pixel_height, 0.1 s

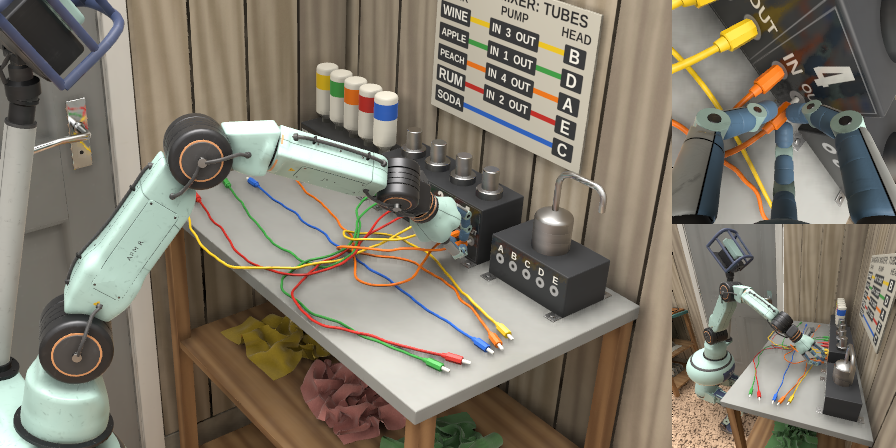R 246 920 1631, 52 71 49, 83 -26 -50, 11, tips 0 -16 146, 9 5 144, -13 7 146. Base. Camera 975, 1 48 88, 100 -1 0

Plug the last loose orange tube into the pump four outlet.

R460239055510500507489t500504498i500499500m503496498
